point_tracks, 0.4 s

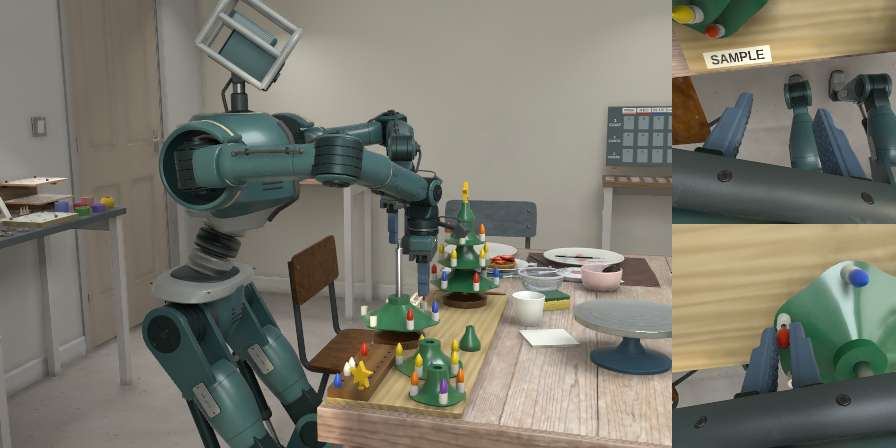R 187 138 1622, 3 98 18, -24 18 -95, 12. L 155 30 1811, 1 98 18, -62 15 -77, 55. Base. Camera 535, -2 -98 -18
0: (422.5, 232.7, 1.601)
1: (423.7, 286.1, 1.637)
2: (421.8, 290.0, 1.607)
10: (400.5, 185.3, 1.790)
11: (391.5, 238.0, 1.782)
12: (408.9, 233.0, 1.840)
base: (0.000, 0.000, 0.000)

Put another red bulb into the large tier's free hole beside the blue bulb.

0: (422.3, 237.5, 1.603)
1: (423.4, 291.0, 1.638)
2: (421.7, 294.5, 1.611)
